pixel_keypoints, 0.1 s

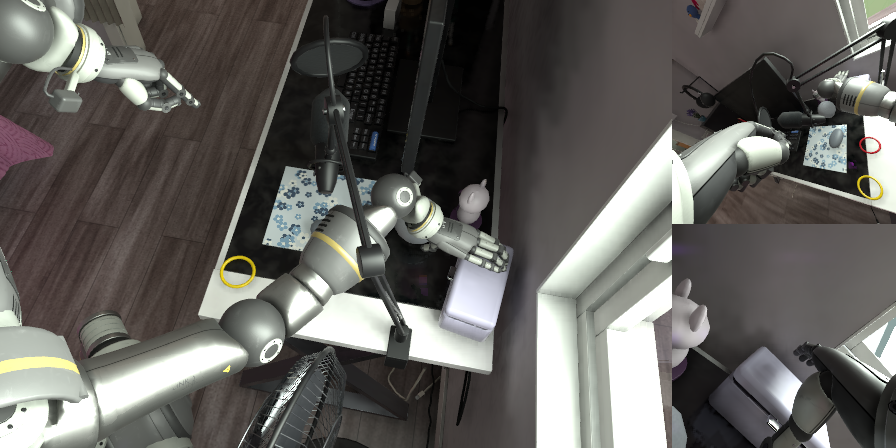R 231 58 971, 26 58 77, 92 10 -39, 81, tips 12 -31 89, 18 110 89, 3 111 91, -11 111 87, -26 106 69. L -242 -148 722, 0 51 86, -83 48 -29, 0, tips 28 -68 78, 24 -92 103, 4 -34 55, -8 -31 53, -19 -31 48. Camera 957, 0 -51 -86

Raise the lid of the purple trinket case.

R620489502600543501653552503t500500500i500500500m500499500r500500501l500500500 L294229505315339505329329505t500503501i500499499m500500500r500499497l500499497
